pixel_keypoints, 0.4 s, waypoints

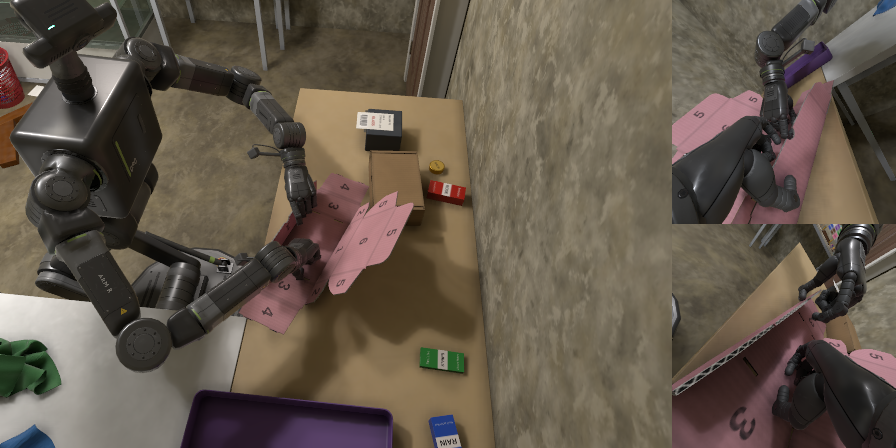R -82 117 1218, 23 60 76, 20 -80 57, 6, tips 17 32 103, 18 63 104, 7 43 66, -10 40 59, -21 40 54. L -104 -16 1249, 6 82 57, -21 -55 81, 33, tips 16 -14 109, 15 -80 110, 6 -43 74, -10 -40 66, -21 -39 59. Base. Camera 1053, 1 -59 -81

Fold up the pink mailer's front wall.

R454529505465576502468559506t500495503i499505503m500500502r500501503l500500502 L454431495458482493461496498t497500500i500500500m500500500r500500500l500500499 B500500500
